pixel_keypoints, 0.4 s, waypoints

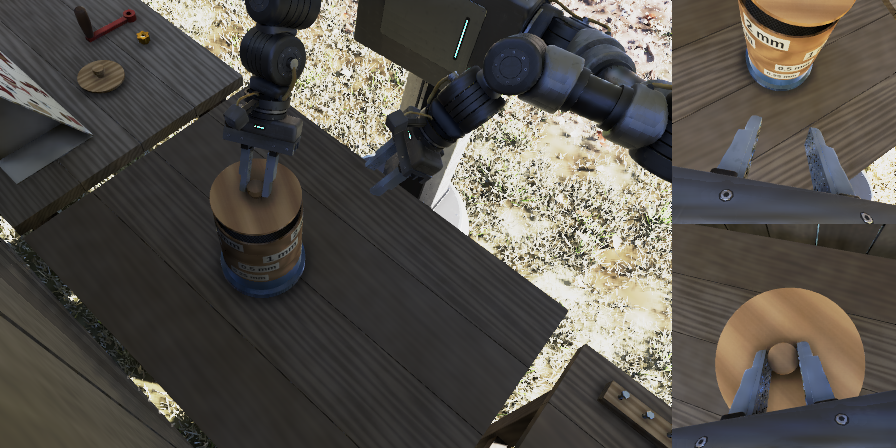R -130 -62 842, -19 87 46, -97 -24 7, 27. L 68 -81 879, -60 46 65, -11 -85 51, 44. Camera 1763, 7 -52 -85

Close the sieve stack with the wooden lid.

R429341501426449502414445500 L589366500
